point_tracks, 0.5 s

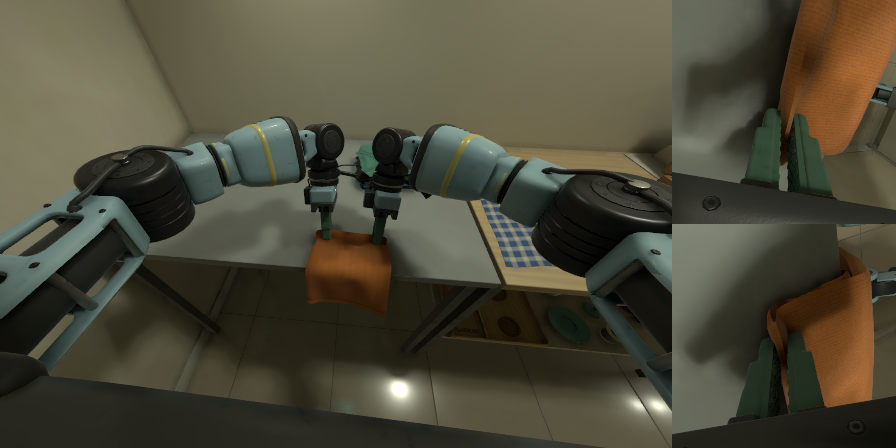R 97 34 534, -11 91 40, -8 40 -91, 8. L -21 22 542, 3 92 39, -8 39 -92, 7. Base. Head 6 49. Camera 1254, 0 -66 -75
0: (385.5, 188.4, 0.486)
1: (375.1, 234.7, 0.547)
2: (376.0, 239.9, 0.522)
10: (323.5, 183.1, 0.495)
11: (325.5, 234.7, 0.529)
12: (326.8, 229.9, 0.554)
base: (0.000, 0.000, 0.000)
head: (0.100, 0.851)

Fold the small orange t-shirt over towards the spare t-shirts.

0: (385.0, 183.2, 0.497)
1: (374.6, 228.5, 0.561)
2: (375.5, 233.6, 0.536)
10: (324.5, 177.8, 0.506)
11: (326.5, 228.3, 0.543)
12: (327.8, 223.6, 0.568)
